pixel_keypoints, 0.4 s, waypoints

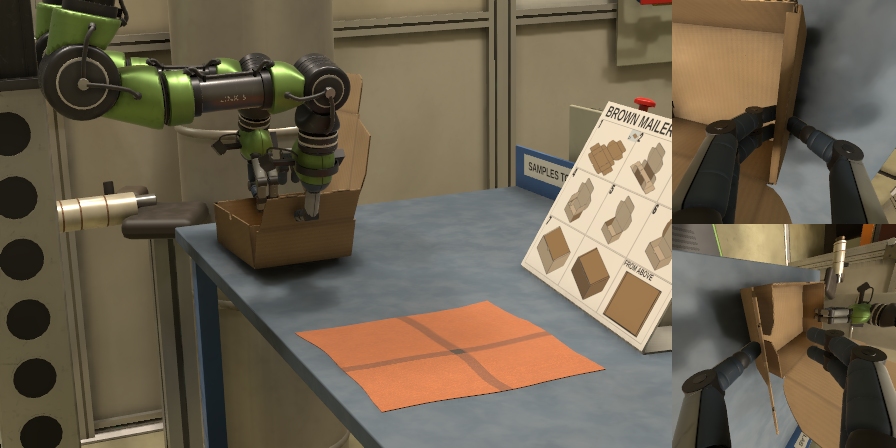R -66 -46 1795, -27 43 86, -26 -90 36, 49, tips 0 -34 145, 12 33 147, -12 33 147. L -135 -37 2091, 14 99 -1, -35 6 94, 5, tips 0 11 143, 12 -11 145, -12 -12 146. Base. Camera 536, -4 -97 -25

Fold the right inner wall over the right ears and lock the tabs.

R477402500464486499453425501t500500501i500500500m500500500 L418375500424471501429469498t500504500i500496500m500496500 B500500500
